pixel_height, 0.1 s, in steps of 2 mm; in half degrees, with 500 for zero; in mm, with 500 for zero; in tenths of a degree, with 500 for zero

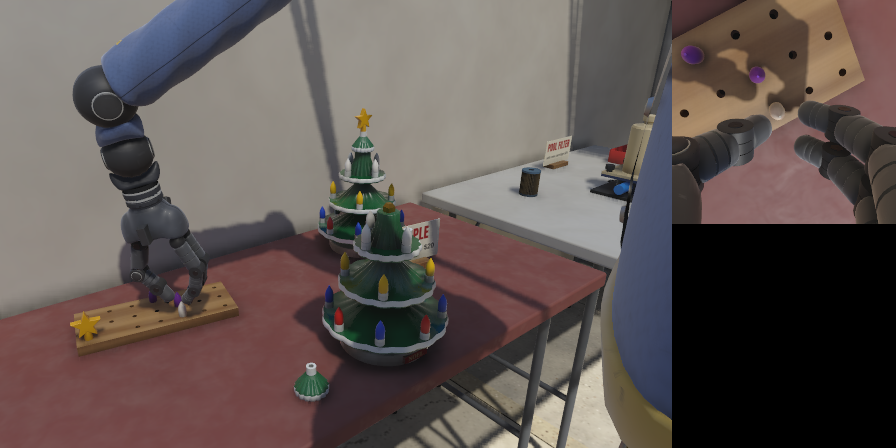R -285 453 816, 16 98 9, 99 -16 -5, 19, tips 0 -22 176, 15 20 178, -15 20 178. Base. Camera 1268, 0 37 93, 100 0 0

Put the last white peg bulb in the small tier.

R177291406500500500501t500500500i500500500m500500500 B500500500
